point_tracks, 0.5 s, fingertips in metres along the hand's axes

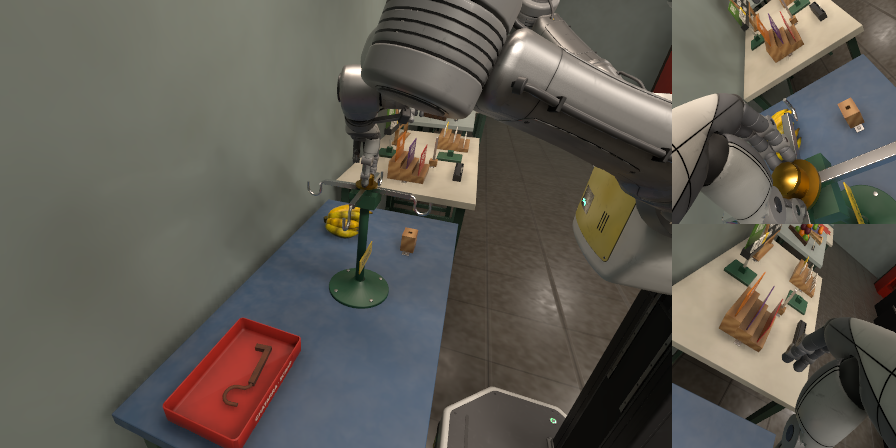R 249 -346 1068, -3 88 48, 44 -42 79, 104, tips 9 -10 133, 26 113 134, 7 112 136, -11 44 71. L 74 -112 794, -3 88 47, -19 46 -87, 37, tips 14 -24 134, 25 -77 136, 7 -77 135, -11 -43 70. Base. Camera 616, 3 -88 -48
0: (418.6, 73.0, 1.010)
1: (408.0, 117.5, 1.019)
2: (417.9, 111.1, 1.117)
3 thumb: (0.009, -0.010, 0.133)
4 index: (0.026, 0.113, 0.134)
5 middle: (0.007, 0.112, 0.136)
6 ring: (-0.011, 0.044, 0.071)
10: (370.2, 123.8, 0.738)
11: (364.9, 179.7, 0.769)
12: (367.5, 171.7, 0.819)
13 thumb: (0.014, -0.024, 0.134)
14 index: (0.025, -0.077, 0.136)
15 middle: (0.007, -0.077, 0.135)
16 ring: (-0.011, -0.043, 0.070)
base: (0.000, 0.000, 0.000)

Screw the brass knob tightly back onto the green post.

0: (418.5, 73.0, 1.010)
1: (407.9, 117.5, 1.019)
2: (417.8, 111.1, 1.117)
6 ring: (-0.011, 0.043, 0.071)
10: (370.9, 123.7, 0.737)
11: (374.0, 179.3, 0.773)
12: (359.7, 171.7, 0.815)
15 middle: (0.007, -0.076, 0.135)
16 ring: (-0.011, -0.043, 0.071)
